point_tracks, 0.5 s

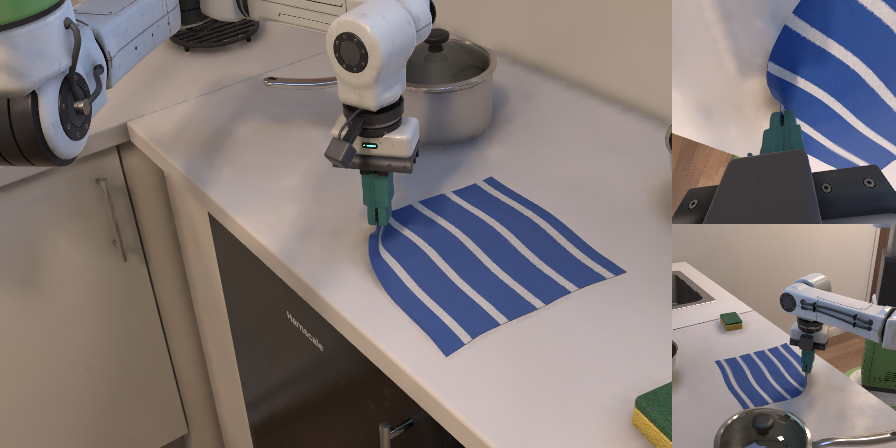R 54 -15 1063, 8 82 57, 96 10 -27, 2. Camera 644, -8 -82 -57
0: (373.5, 124.3, 0.995)
1: (369.8, 209.8, 1.066)
2: (387.5, 211.5, 1.060)

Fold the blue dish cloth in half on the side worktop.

0: (380.1, 117.5, 0.989)
1: (376.1, 204.0, 1.060)
2: (393.5, 205.6, 1.054)
